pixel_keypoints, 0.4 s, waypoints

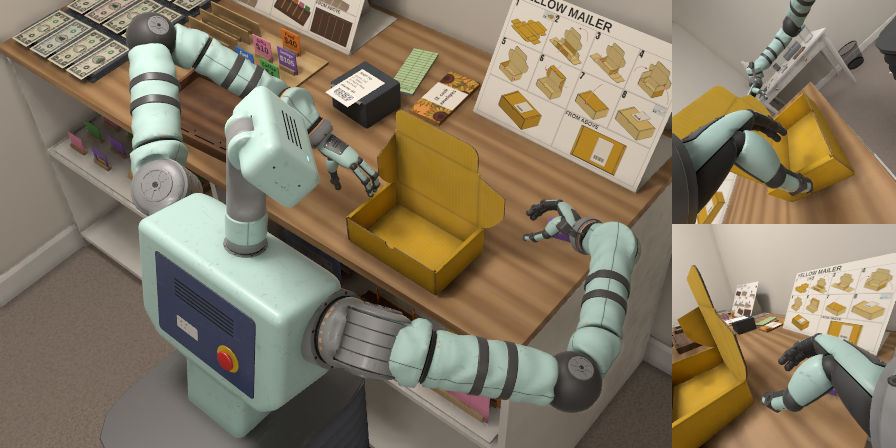R 361 2 1765, -72 25 65, 27 -76 59, 43, tips 13 12 104, 18 67 105, 4 67 105. L 36 -71 1864, 27 73 62, -83 -15 54, 66, tips 13 0 105, 18 -78 105, 3 -78 105. Base. Camera 2230, -8 -69 -72

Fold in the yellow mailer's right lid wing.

R759474510696509507705471510t500499500i500501500m500501500 L518402483518449493554473489t500504500i500496500m500495500 B500500500
